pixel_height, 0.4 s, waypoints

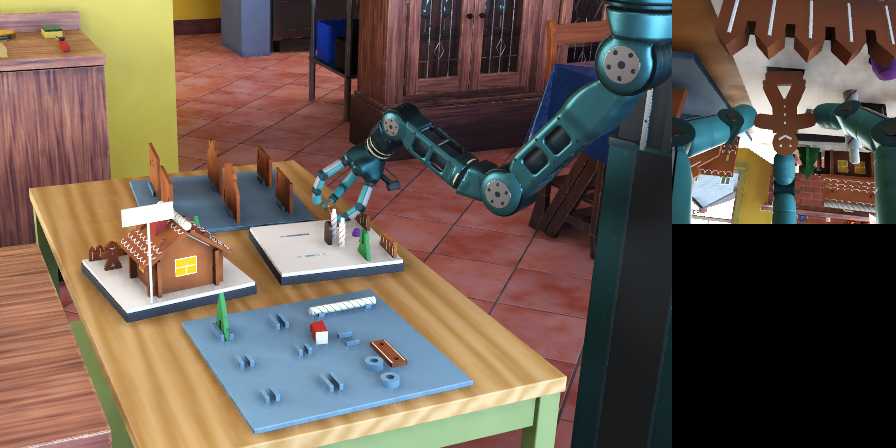R -1 711 1939, -64 75 -16, -6 -25 -97, 45, tips 0 -33 152, 30 17 152, -22 13 151. Base. Camera 783, 1 36 93, 100 -2 0

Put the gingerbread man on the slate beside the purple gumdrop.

R330205071486498514484t500505498i493497498m500500500 B500500500
